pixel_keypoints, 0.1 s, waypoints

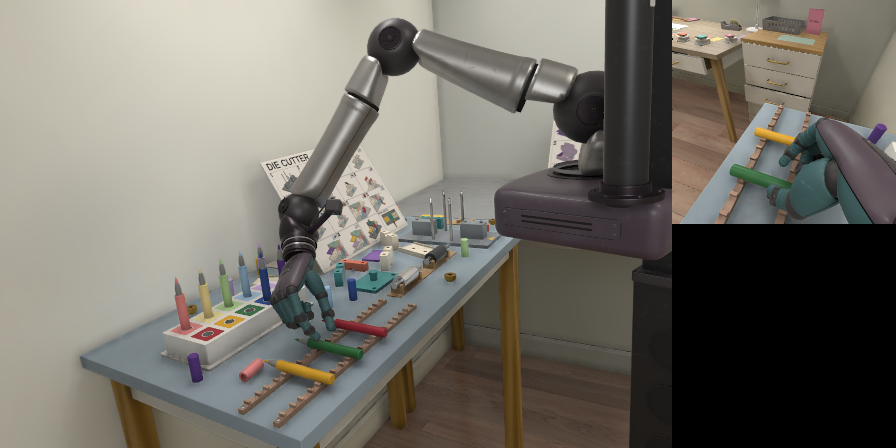R -24 173 845, 50 86 -14, -58 21 -79, 13, tips 15 27 124, 15 67 125, 7 44 74, -10 40 66, -22 39 60. Base. Camera 420, -11 -96 -25

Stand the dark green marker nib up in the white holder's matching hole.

R451566501492653505479666500t500500500i500500500m500500500r500500499l500500500 B500500500
